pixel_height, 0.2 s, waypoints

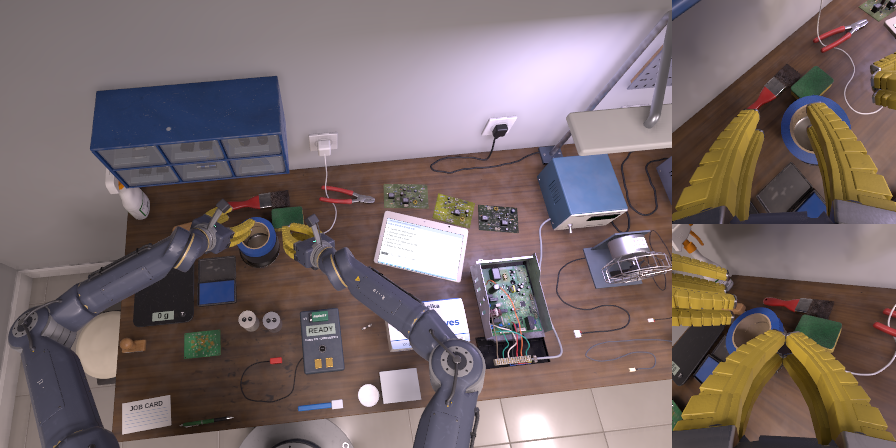R -132 1166 449, -62 51 60, 78 39 48, 0. L -266 1146 477, 35 71 60, 85 3 -53, 55. Camera 1312, 0 93 38, 100 0 0

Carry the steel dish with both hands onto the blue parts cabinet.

R287231145500500500500 L232221165500496489460
